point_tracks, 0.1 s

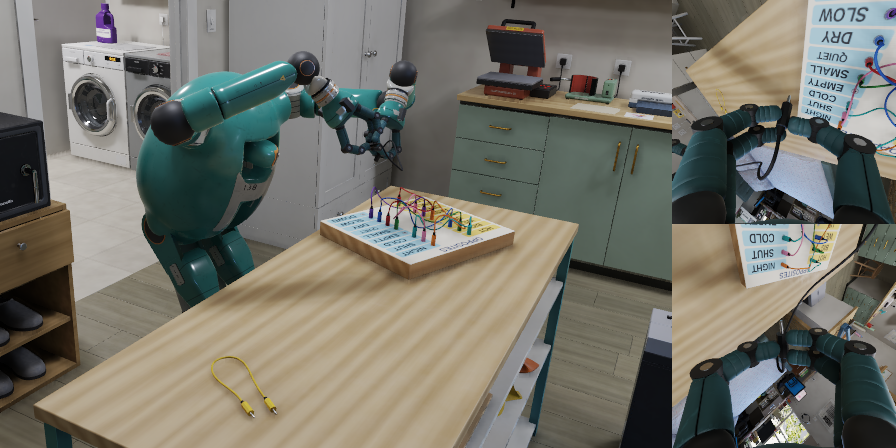R 82 -179 1545, 65 67 36, 56 -74 36, 5, tips 0 -13 130, 12 10 131, -12 10 131. L 113 -173 1751, -28 95 -17, 68 32 67, 2, tips 0 12 130, 12 -10 132, -12 -5 129. Base. Camera 705, 6 -93 -35
0: (336.6, 106.0, 1.502)
1: (368.0, 148.4, 1.541)
2: (374.0, 140.5, 1.550)
3: (0.000, -0.013, 0.130)
4: (0.012, 0.010, 0.131)
5: (-0.012, 0.010, 0.131)
10: (391.1, 113.1, 1.771)
11: (381.4, 157.6, 1.758)
12: (376.0, 154.3, 1.744)
13: (0.000, 0.012, 0.130)
14: (0.012, -0.010, 0.132)
15: (-0.012, -0.005, 0.129)
base: (0.000, 0.000, 0.000)

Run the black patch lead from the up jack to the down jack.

0: (334.7, 114.7, 1.526)
1: (362.8, 159.8, 1.549)
2: (368.2, 154.9, 1.559)
3: (0.000, 0.003, 0.117)
4: (0.012, -0.002, 0.125)
5: (-0.012, -0.003, 0.123)
10: (405.5, 107.2, 1.749)
11: (390.4, 149.1, 1.724)
12: (385.9, 144.8, 1.710)
13: (0.000, 0.007, 0.127)
14: (0.012, -0.001, 0.127)
15: (-0.012, -0.004, 0.129)
